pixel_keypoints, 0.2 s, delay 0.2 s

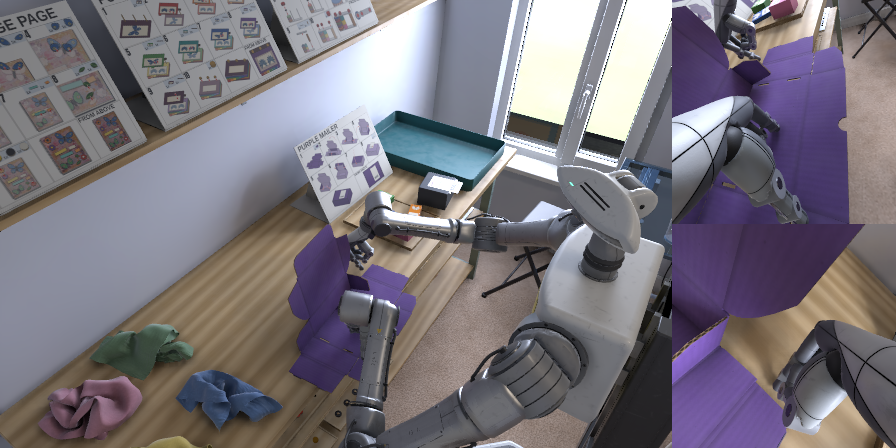R 81 137 1691, 28 85 45, -90 6 44, 0, tips 23 48 87, 19 49 134, 7 47 80, -10 43 72. L 77 318 1450, 11 85 51, 7 51 -86, 75, tips 9 10 133, 16 -115 133, 7 -47 80, -10 -43 71. Base. Camera 1172, -1 -78 -62

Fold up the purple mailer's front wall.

R521520498534566498528567498t500500501i499504501m501500500r500500500 L524623505528691503527659499t500500500i503497498m500500500r500500500 B500500500
